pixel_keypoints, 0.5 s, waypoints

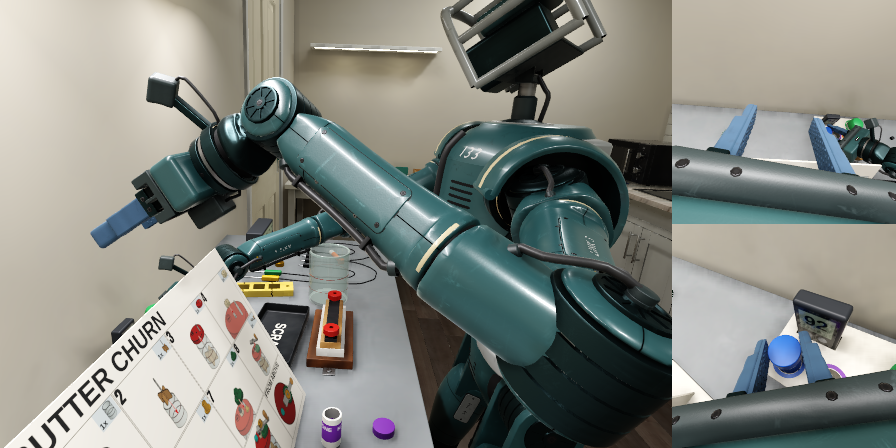R -342 221 746, -65 70 -30, -61 -25 75, 34. L -224 1 454, -83 47 30, 19 -27 95, 61. Base. Camera 499, 4 -96 -28

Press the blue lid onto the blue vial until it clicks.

R359617505315707500305679514 L373418499313488499265518499 B500500500
